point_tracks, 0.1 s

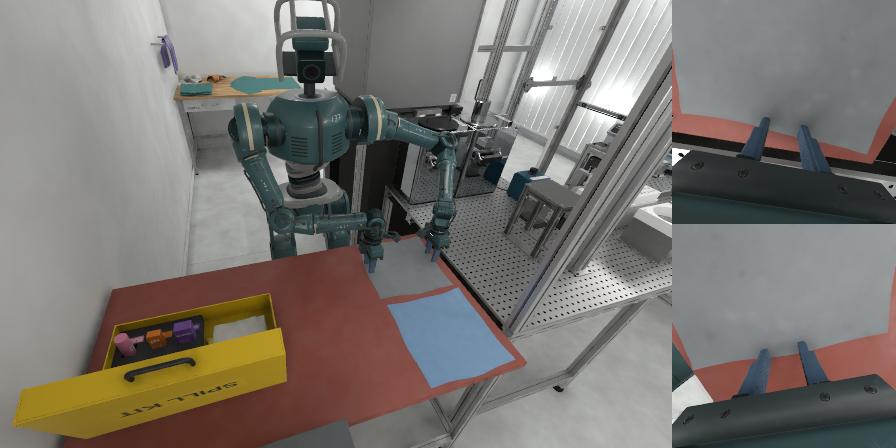R 124 154 1166, -3 80 60, 26 58 -77, 39. L 370 120 1224, -3 80 59, -26 -58 77, 39. Base. Camera 843, 4 -80 -60
0: (371.4, 239.5, 1.095)
1: (365.6, 259.0, 1.189)
2: (371.1, 269.9, 1.144)
10: (437.0, 229.4, 1.153)
11: (426.3, 248.9, 1.247)
12: (433.9, 258.8, 1.201)
base: (0.000, 0.000, 0.000)

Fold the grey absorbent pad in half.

0: (371.3, 241.1, 1.099)
1: (365.5, 260.4, 1.193)
2: (370.9, 271.3, 1.148)
10: (436.5, 230.8, 1.157)
11: (426.0, 250.2, 1.251)
12: (433.5, 260.2, 1.205)
